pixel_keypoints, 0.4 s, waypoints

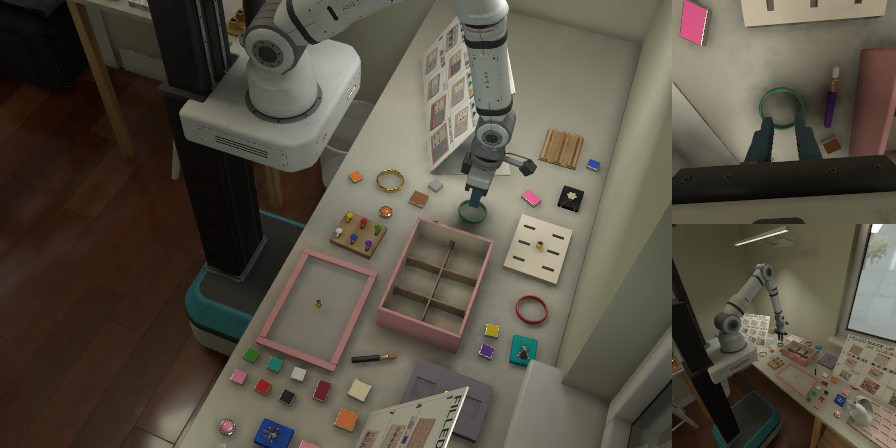R 311 -60 1560, -1 60 80, -39 74 -55, 24. Base. Camera 1279, 0 -60 -80

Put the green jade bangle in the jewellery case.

R644423526638465524633486525 B501500500
